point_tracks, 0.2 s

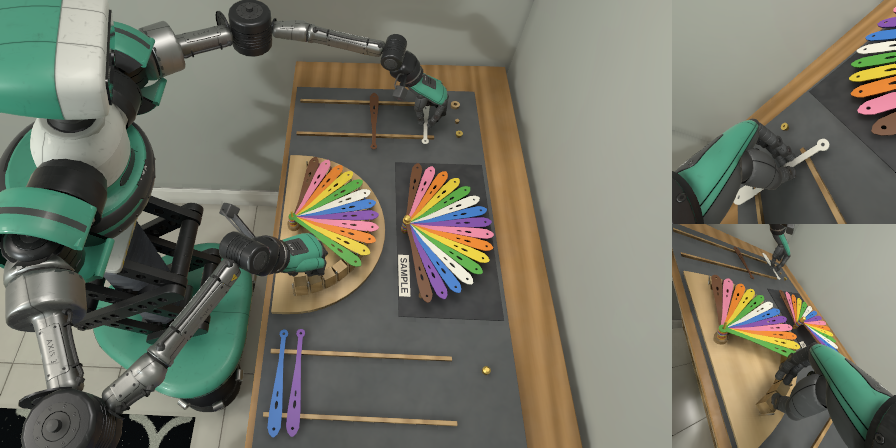R -68 85 965, -1 51 86, 84 -46 29, 19, tips 15 30 125, 24 63 125, 6 64 125, -10 40 66, -21 39 59. L 236 -266 1243, 1 53 85, -100 -7 6, 5, tips 15 -33 126, 24 -52 126, 6 -54 127, -10 -41 61, -21 -40 55. Base. Camera 1768, -1 -53 -85
0: (297.9, 236.3, 0.862)
1: (292.7, 270.4, 0.959)
2: (309.3, 260.9, 0.970)
3: (0.015, 0.030, 0.125)
4: (0.024, 0.063, 0.125)
5: (0.006, 0.064, 0.125)
6: (-0.010, 0.040, 0.066)
7: (-0.021, 0.039, 0.059)
10: (434.1, 84.2, 1.141)
11: (421.6, 119.7, 1.244)
12: (431.4, 120.3, 1.242)
13: (0.015, -0.033, 0.126)
14: (0.024, -0.052, 0.126)
15: (0.006, -0.054, 0.127)
16: (-0.010, -0.041, 0.061)
17: (-0.021, -0.040, 0.055)
base: (0.000, 0.000, 0.000)

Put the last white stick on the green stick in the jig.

0: (287.9, 266.8, 0.830)
1: (282.9, 297.4, 0.929)
2: (302.0, 290.6, 0.937)
4: (0.024, 0.064, 0.125)
6: (-0.010, 0.040, 0.065)
7: (-0.022, 0.039, 0.059)
10: (430.5, 76.3, 1.092)
11: (418.9, 113.7, 1.195)
12: (426.9, 115.0, 1.193)
13: (0.016, -0.045, 0.123)
14: (0.023, -0.048, 0.125)
15: (0.006, -0.049, 0.124)
17: (-0.021, -0.039, 0.056)
